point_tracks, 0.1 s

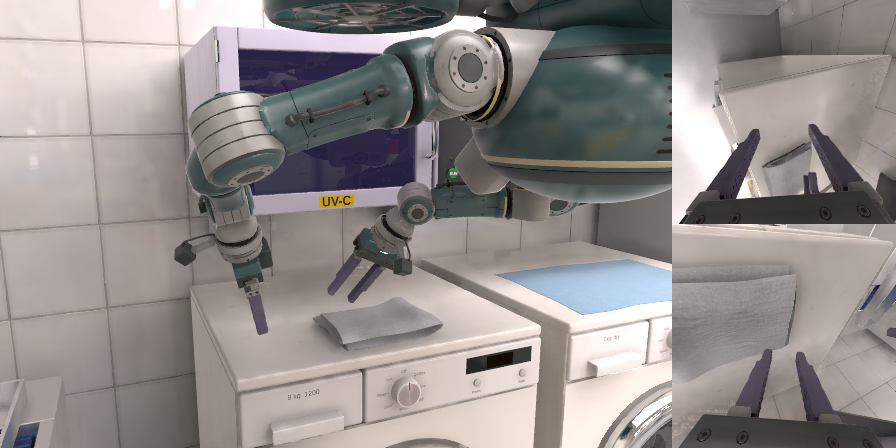R 14 128 1035, -53 71 46, -84 -36 -41, 34. L -133 141 912, 7 75 66, -33 -60 72, 71. Camera 394, -1 -98 -18
0: (378.4, 247.0, 0.980)
1: (354.3, 295.5, 1.046)
2: (330.3, 286.6, 1.024)
10: (242.3, 256.3, 0.834)
11: (249.1, 288.8, 0.945)
12: (261.5, 328.1, 0.880)

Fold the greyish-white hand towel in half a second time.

0: (393.1, 230.8, 0.978)
1: (370.1, 280.9, 1.046)
2: (344.5, 271.8, 1.023)
10: (242.4, 256.5, 0.833)
11: (249.1, 289.1, 0.945)
12: (261.5, 328.4, 0.879)
